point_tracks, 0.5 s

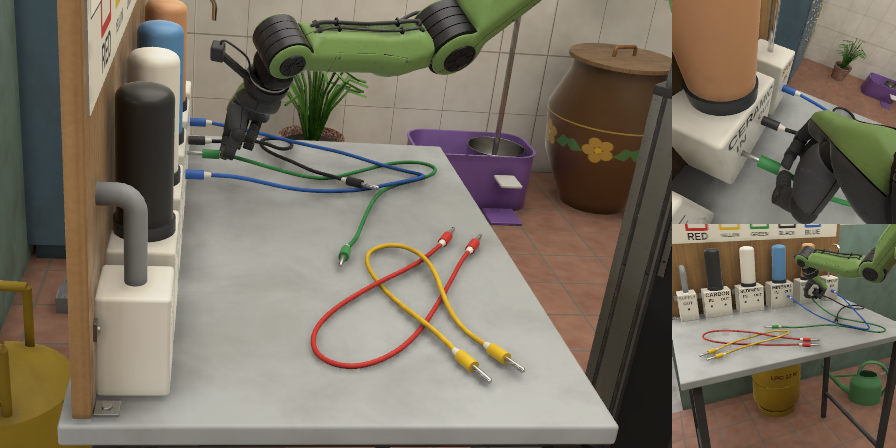R -170 -95 1378, -35 92 19, -14 -25 96, 0, tips 18 36 106, 19 53 108, 6 44 63, -10 43 56. Base. Camera 1317, 9 -91 -41
0: (249.1, 85.3, 1.356)
1: (223.3, 161.5, 1.369)
2: (222.9, 159.1, 1.388)
3: (0.018, 0.036, 0.106)
4: (0.019, 0.053, 0.108)
5: (0.006, 0.044, 0.063)
6: (-0.010, 0.043, 0.056)
base: (0.000, 0.000, 0.000)

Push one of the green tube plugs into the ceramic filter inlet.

0: (246.1, 83.4, 1.354)
1: (220.5, 159.7, 1.367)
2: (220.6, 157.5, 1.386)
3: (0.019, 0.053, 0.096)
4: (0.022, 0.037, 0.097)
5: (0.006, 0.044, 0.064)
6: (-0.010, 0.042, 0.056)
